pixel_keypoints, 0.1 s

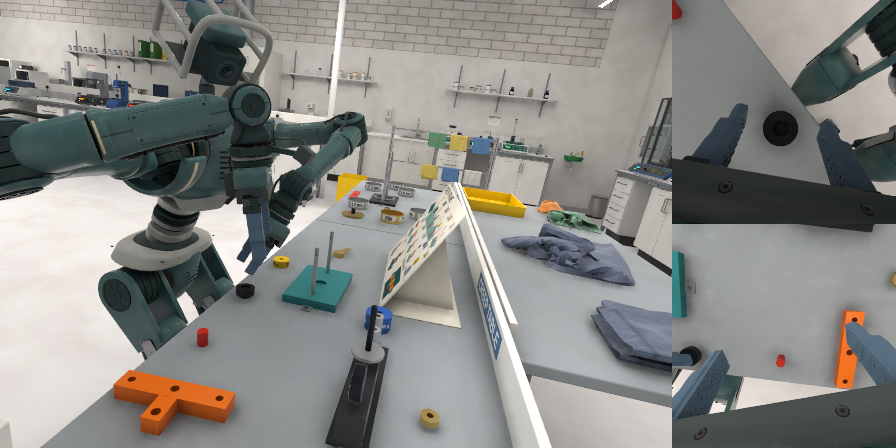R -121 24 645, 6 95 30, 10 29 -95, 110. L -205 89 904, -54 84 1, -45 -30 84, 66. Base. Camera 448, 11 -95 -28

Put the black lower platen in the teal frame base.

R417411500 L439495503
